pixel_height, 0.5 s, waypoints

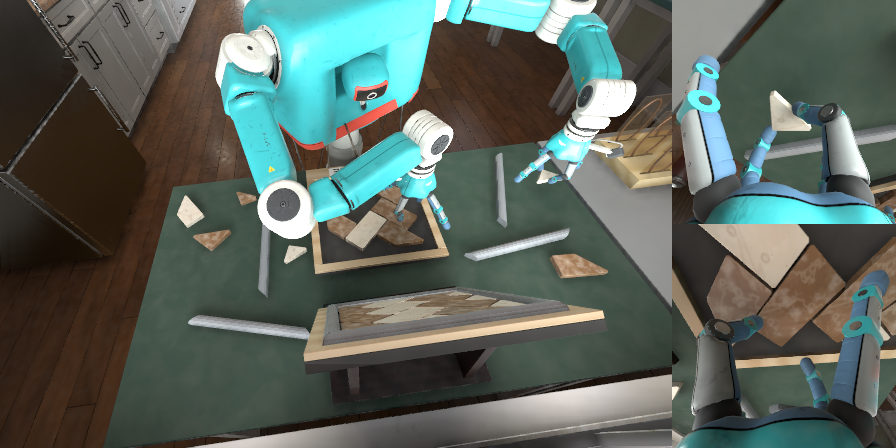R 150 574 462, 0 100 0, 68 0 73, 63, tips 0 -38 123, 91 0 113, 0 38 123, -96 0 109. L 515 576 563, -1 100 3, 23 3 -97, 29, tips 0 21 124, 82 0 118, 0 -22 125, -83 0 118. Base. Camera 629, -4 81 59, 100 5 0

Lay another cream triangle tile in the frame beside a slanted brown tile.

R409206055499501500501t500500500i503500498m500500500r500500500 L508175059517429510485t500493497i500500500m500511496r500500500 B500500500
